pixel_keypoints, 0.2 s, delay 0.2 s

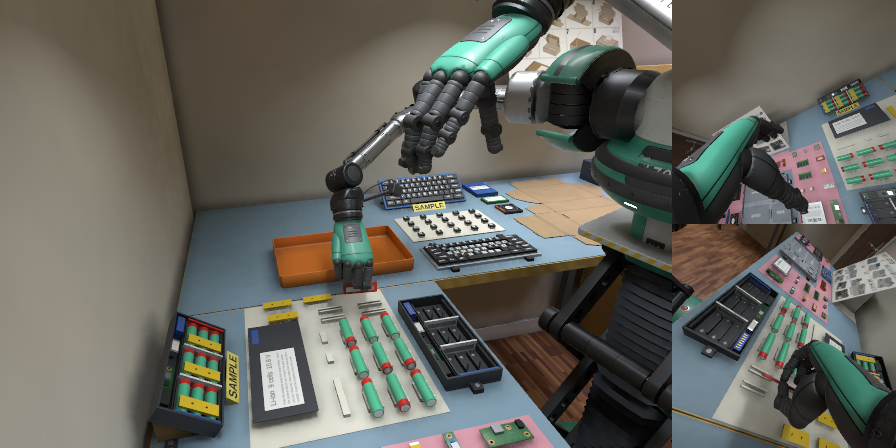R 50 127 861, 3 87 50, 13 49 -86, 0, tips 18 36 106, 20 51 107, 6 44 68, -10 40 60, -21 40 54. L 129 -81 467, 3 91 41, 90 -20 39, 96, tips 15 12 123, 21 -106 124, 4 -106 125, -13 -107 122, -28 -104 102. Base. Camera 531, -3 -91 -41

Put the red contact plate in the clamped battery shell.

R578517510576589506579599505t500506497i500496497m500500496r500501497l500501498 L627211501656380500573400500 B500500500
